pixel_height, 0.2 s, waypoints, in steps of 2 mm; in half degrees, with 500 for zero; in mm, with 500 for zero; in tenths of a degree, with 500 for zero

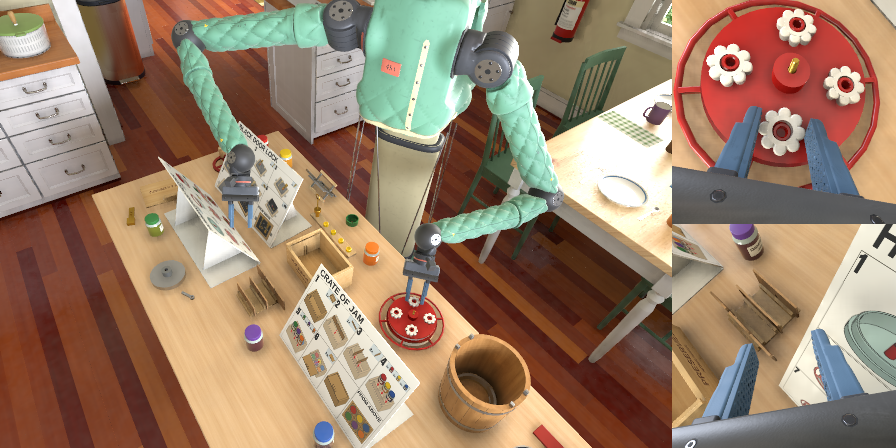R -254 1055 976, 2 74 -67, -100 0 -2, 46. L 315 1211 813, -15 77 -63, -98 -1 22, 38. Base. Camera 2053, 4 73 68, 100 -5 0

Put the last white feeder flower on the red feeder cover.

R240223499 L413299419500500500490 B500500500
